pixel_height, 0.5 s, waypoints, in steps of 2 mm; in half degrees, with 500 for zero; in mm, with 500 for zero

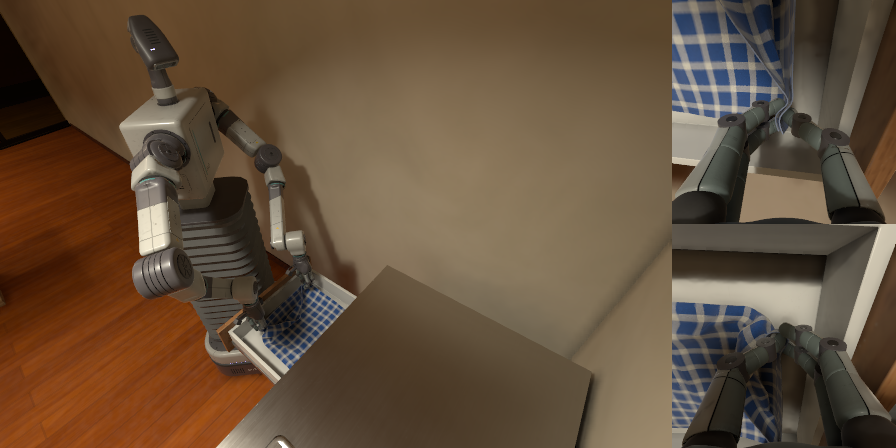R -366 1073 697, -1 100 0, -82 -1 58, 0, tips 0 -6 145, 12 3 147, -12 2 147. L -193 1062 895, 6 99 -11, -74 12 66, 0, tips 0 6 147, 12 -7 148, -12 -6 148. Camera 1747, -4 63 77, 100 6 0

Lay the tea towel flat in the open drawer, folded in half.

R258326328514498525500t500512494i500492496m500489495 L305283343t500486493i500511495m500511495
